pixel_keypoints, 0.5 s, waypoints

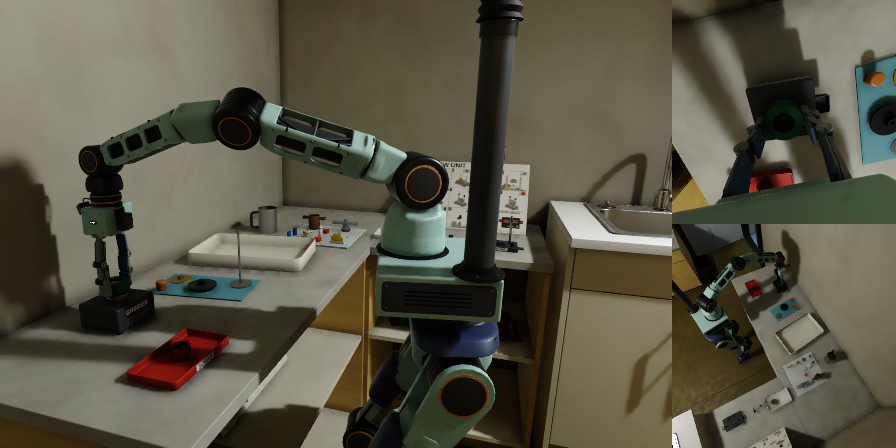R -507 134 1075, -1 97 24, 21 -23 95, 56. Camera 494, 1 -97 -24

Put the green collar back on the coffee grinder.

R275512500268598496293578506
